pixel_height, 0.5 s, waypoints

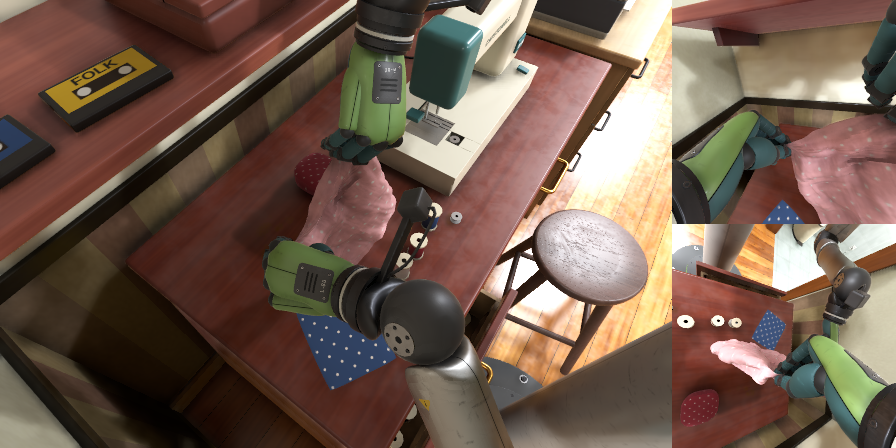R 16 373 369, -39 87 29, 18 38 -91, 0, tips 16 42 124, 22 52 126, 5 48 126, -13 47 121, -28 49 109. L -61 459 262, -17 77 61, 96 27 -6, 0, tips 15 -50 124, 23 -58 128, 5 -50 126, -13 -47 121, -28 -49 110. Camera 648, -1 83 55, 100 2 0

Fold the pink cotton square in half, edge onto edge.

R351148266484537514500t505541474i495472486m500487492r500500500l500500500 L279243233483491516500t506460475i496531485m499514492r500500500l500500500
